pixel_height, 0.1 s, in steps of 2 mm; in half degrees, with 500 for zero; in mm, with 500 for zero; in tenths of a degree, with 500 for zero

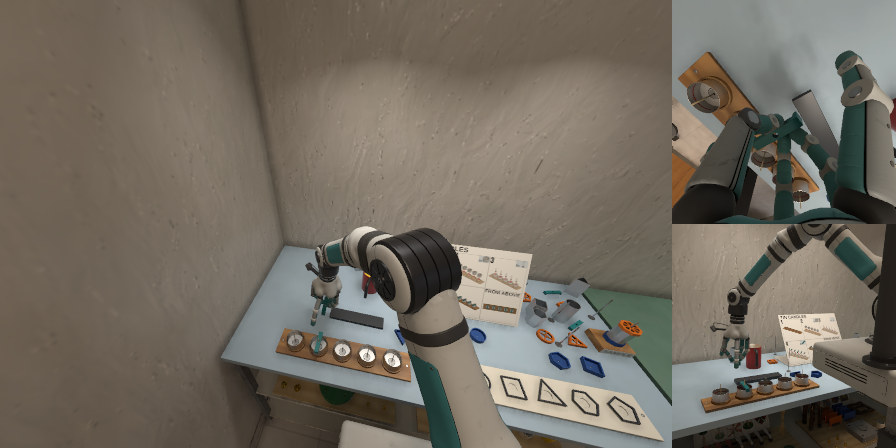R -37 742 511, -6 100 1, 99 6 -14, 12, tips 0 -14 146, 89 -29 145, 8 12 146, -8 12 146, -90 -29 144. Base. Camera 1709, 0 59 81, 100 0 0

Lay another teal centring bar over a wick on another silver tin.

R314310479500502501488t500507496i500500500m498494497r502494497l500500500 B500500500
